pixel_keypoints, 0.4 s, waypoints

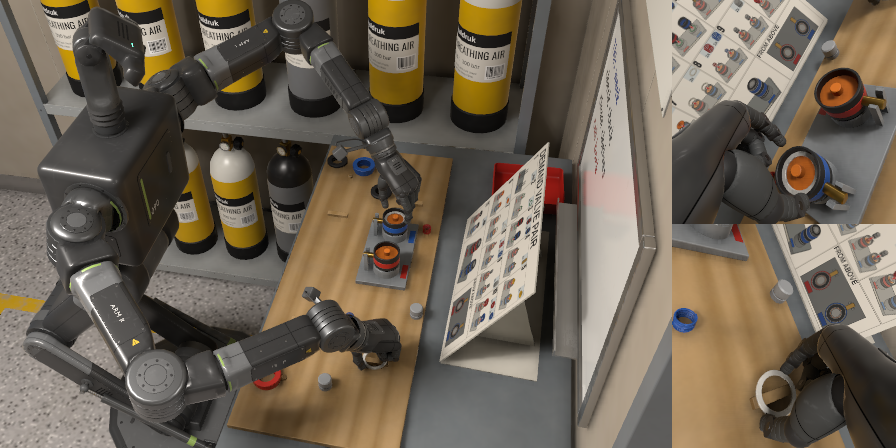R 79 266 1429, 5 71 70, 85 -40 34, 30, tips 15 15 125, 15 76 125, 6 43 73, -10 40 65, -21 39 59. L 137 -29 1618, 5 71 70, -65 -51 56, 36, tips 15 -12 124, 15 -82 126, 7 -44 74, -10 -40 66, -21 -39 59. Base. Camera 2049, -5 -71 -70

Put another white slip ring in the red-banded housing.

R539608485530674487548658486t500502500i500499500m500500501r500500500l500500500 L577414504569465504582484504t500500500i500501500m500500500r501500500 B500500500
